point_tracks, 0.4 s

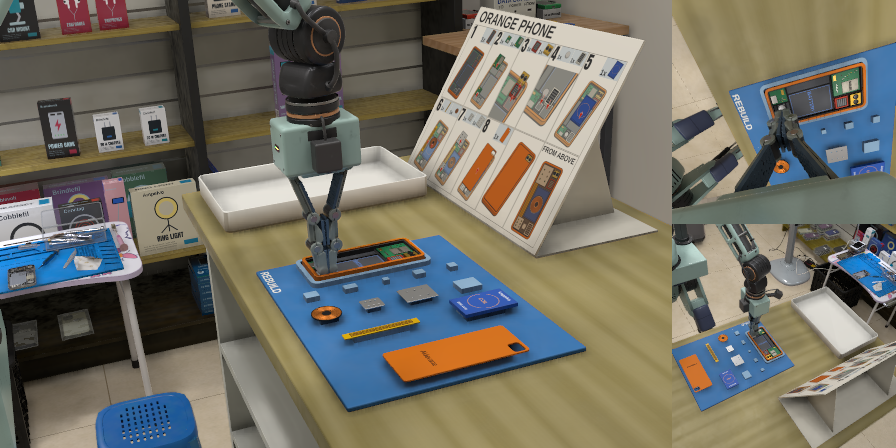R -14 43 1085, 7 93 37, 94 -18 28, 0. Camera 467, -7 -93 -36
0: (316.6, 166.4, 1.041)
1: (316.5, 258.4, 1.082)
2: (331.5, 255.3, 1.088)

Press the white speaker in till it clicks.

0: (319.1, 180.2, 1.048)
1: (318.6, 271.2, 1.090)
2: (333.5, 268.1, 1.095)
